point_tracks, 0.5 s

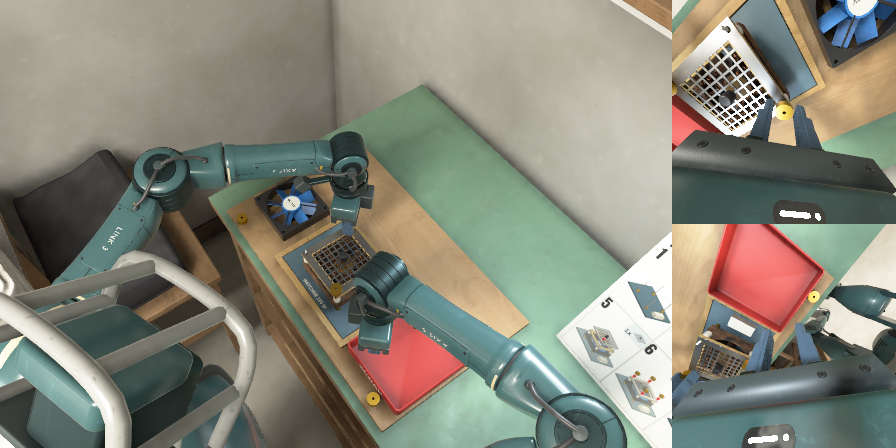R 67 188 945, 2 54 84, -17 83 -53, 32. L 28 -5 1125, 4 54 84, 21 -83 52, 29. Base. Camera 1854, -3 -54 -84
0: (378.0, 305.7, 0.844)
1: (377.2, 321.3, 0.959)
2: (373.2, 350.3, 0.932)
10: (348.0, 184.8, 1.024)
11: (351.3, 210.7, 1.138)
12: (346.5, 230.9, 1.113)
base: (0.000, 0.000, 0.000)

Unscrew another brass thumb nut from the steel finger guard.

0: (378.1, 305.7, 0.845)
1: (377.2, 321.3, 0.959)
2: (373.2, 350.3, 0.932)
10: (348.2, 184.4, 1.025)
11: (359.6, 215.4, 1.131)
12: (338.5, 225.9, 1.119)
